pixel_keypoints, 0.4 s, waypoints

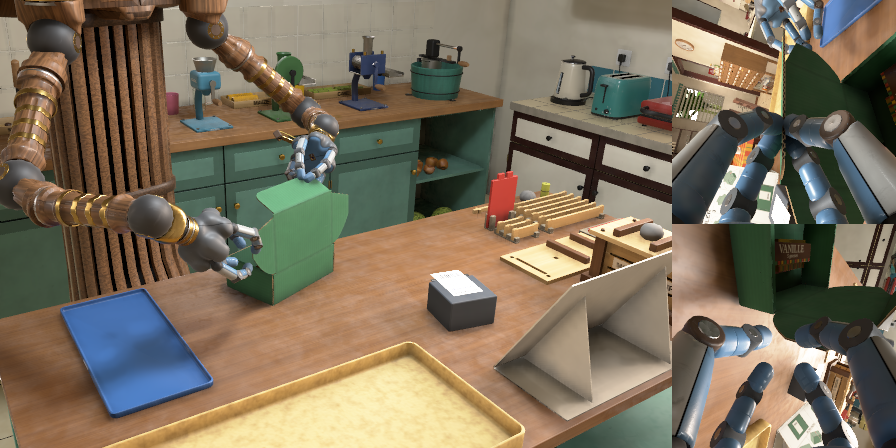R -205 68 1458, 48 29 83, 82 -47 -32, 40, tips 0 -30 179, 29 0 179, 0 29 179, -29 0 179. L -80 -112 1670, -17 57 -80, -91 23 36, 1, tips 0 10 178, 12 0 178, 2 -10 178, -9 0 178. Base. Camera 807, 2 -92 -39

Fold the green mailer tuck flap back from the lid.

R371523500t500500501i500500500m500500500r500500500 L475420512465450507469446508t500472479i462503468m494537471r539499468 B500500500
